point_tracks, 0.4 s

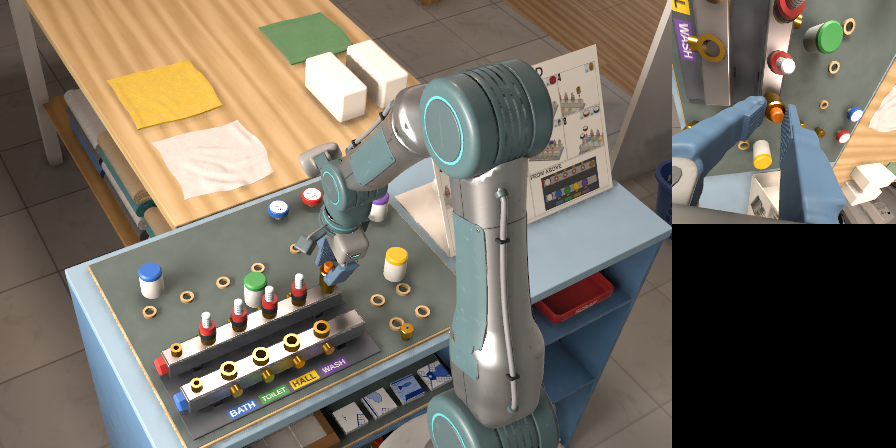R -15 63 1430, -17 50 85, -40 -82 41, 23. Base. Camera 1172, 5 -71 -70
0: (338.1, 224.4, 1.329)
1: (331.2, 271.2, 1.421)
2: (321.0, 249.6, 1.439)
base: (0.000, 0.000, 0.000)

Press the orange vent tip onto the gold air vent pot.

0: (338.0, 214.6, 1.319)
1: (331.2, 262.7, 1.411)
2: (320.9, 241.1, 1.429)
